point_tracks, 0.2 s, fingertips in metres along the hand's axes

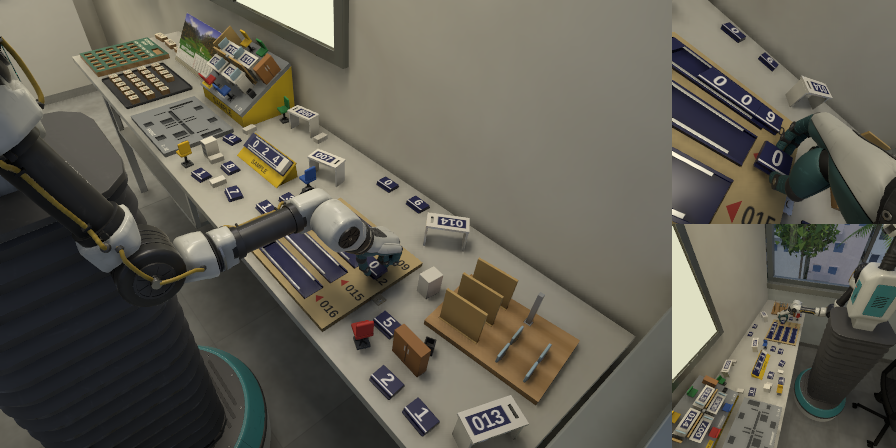R 85 90 953, 5 72 69, 79 -45 42, 30, tips 15 25 124, 23 69 125, 6 70 125, -10 42 59, -22 41 53. Base. Camera 754, -1 -74 -68
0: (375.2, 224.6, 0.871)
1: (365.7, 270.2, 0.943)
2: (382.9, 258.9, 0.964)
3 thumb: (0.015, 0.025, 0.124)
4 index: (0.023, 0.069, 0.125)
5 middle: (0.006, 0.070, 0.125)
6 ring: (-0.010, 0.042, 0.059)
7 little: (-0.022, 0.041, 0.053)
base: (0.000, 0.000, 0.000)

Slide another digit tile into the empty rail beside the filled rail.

0: (375.2, 224.6, 0.870)
1: (368.5, 268.6, 0.946)
2: (380.4, 260.7, 0.960)
3 thumb: (0.017, 0.046, 0.118)
4 index: (0.022, 0.060, 0.123)
5 middle: (0.006, 0.059, 0.121)
6 ring: (-0.010, 0.042, 0.057)
7 little: (-0.022, 0.041, 0.052)
